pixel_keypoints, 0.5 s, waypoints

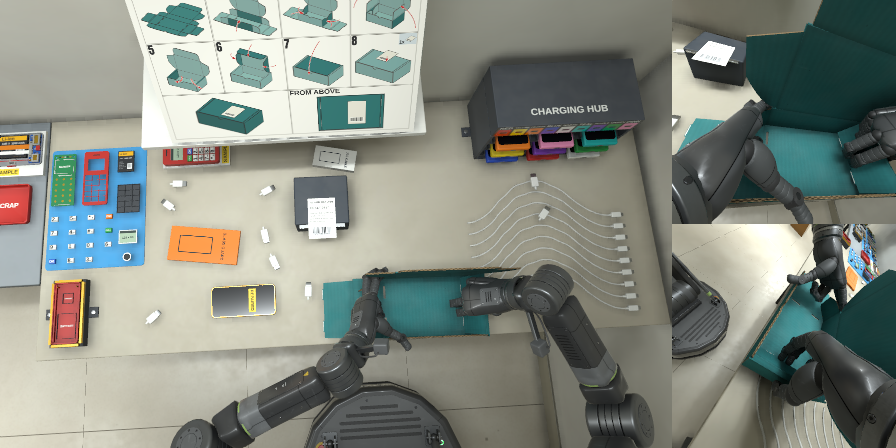R 309 181 1110, 17 22 96, -98 7 16, 33, tips 15 27 124, 24 74 125, 6 76 125, -10 40 63, -21 40 57. L 136 181 1105, 76 2 65, 27 90 -34, 96, tips 18 38 105, 21 -131 106, 5 -132 107, -9 -33 67, -20 -33 63. Base. Camera 1984, 0 -22 -98

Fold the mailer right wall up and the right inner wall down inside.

R645617500648622502631623499t501507499i500494499m500495499r500501499l500500499 L521630503569661504552585502t496499501i500501500m499500500r500500500l501500500 B500500500
